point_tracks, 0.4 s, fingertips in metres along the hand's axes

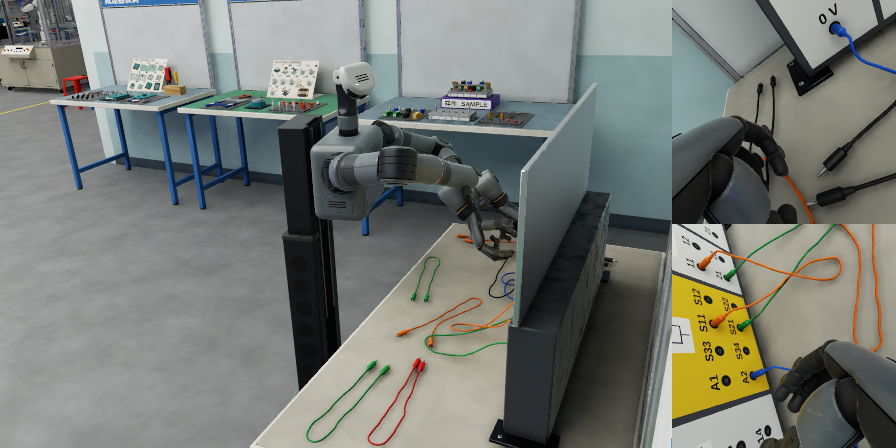R 488 54 1720, 94 26 -20, -29 95 -14, 36, tips 17 20 123, 26 73 125, 6 73 124, -13 40 67. L 598 58 2047, 6 92 40, -95 -8 32, 15, tips 17 -25 108, 26 -68 109, 6 -44 75, -13 -41 66. Base. Camera 921, -6 -92 -39
0: (467.1, 231.1, 1.744)
1: (512.0, 232.8, 1.724)
2: (507.0, 251.9, 1.716)
3 thumb: (0.017, 0.020, 0.123)
4 index: (0.026, 0.073, 0.125)
5 middle: (0.006, 0.073, 0.124)
6 ring: (-0.013, 0.040, 0.067)
10: (516.7, 207.1, 2.000)
11: (509.3, 240.1, 2.053)
12: (520.1, 241.0, 2.042)
13 thumb: (0.017, -0.025, 0.108)
14 index: (0.026, -0.068, 0.109)
15 middle: (0.006, -0.044, 0.075)
16 ring: (-0.013, -0.041, 0.066)
base: (0.000, 0.000, 0.000)

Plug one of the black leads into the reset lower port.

0: (458.3, 228.6, 1.697)
1: (504.1, 229.8, 1.682)
2: (499.3, 249.5, 1.675)
3 thumb: (0.017, 0.020, 0.124)
5 middle: (0.006, 0.074, 0.124)
10: (516.4, 208.4, 1.999)
11: (509.1, 241.4, 2.052)
12: (520.1, 242.2, 2.041)
13 thumb: (0.017, -0.024, 0.107)
